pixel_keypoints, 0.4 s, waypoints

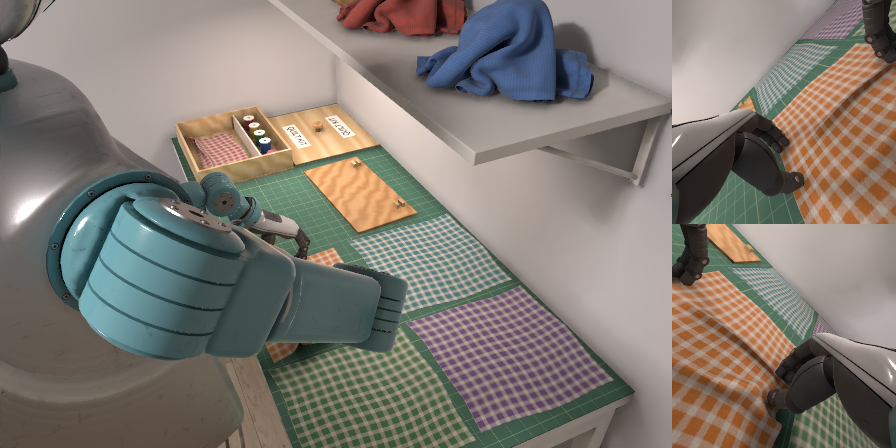R -32 192 1042, 4 80 59, 93 -25 28, 22, tips 15 29 124, 21 64 125, 4 67 125. L -108 81 1198, 5 80 59, -93 26 -28, 45, tips 15 -19 124, 21 -79 125, 4 -78 125. Base. Camera 1587, -4 -80 -59

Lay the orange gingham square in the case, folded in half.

R483580503467662498506643508t500481500i500518500m500516500 L445487502435563501467548503t501497500i500499500m500497500 B500500500
